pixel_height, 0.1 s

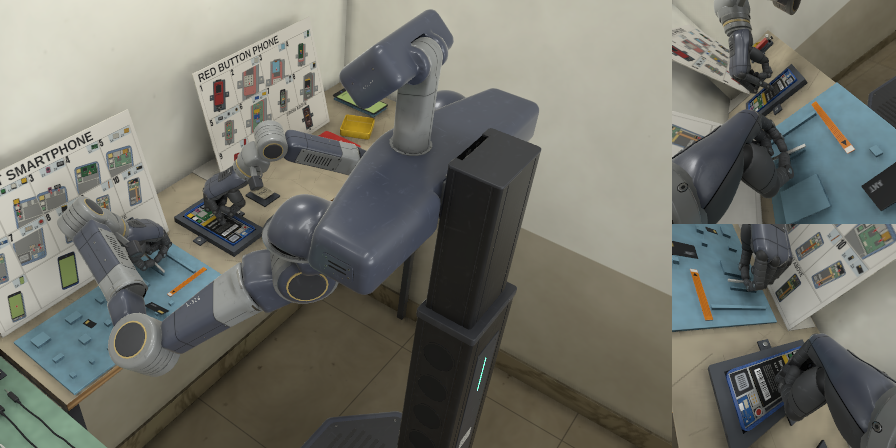R -223 1048 1254, 0 100 0, -100 0 -3, 0, tips 21 44 80, 17 48 124, 6 44 74, -10 40 66, -22 39 60. L -351 1054 1108, 5 100 7, -61 8 -79, 0, tips 17 -38 106, 19 -53 108, 7 -44 65, -10 -40 58, -21 -40 53. Base. Camera 1078, 2 64 77, 100 -4 0

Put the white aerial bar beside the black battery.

R222218030500500500500t500500500i499502501m500500500r500500500l500500500 L155261024500500500501t501496498i501503498m500499499r499499499l500499499 B500500500
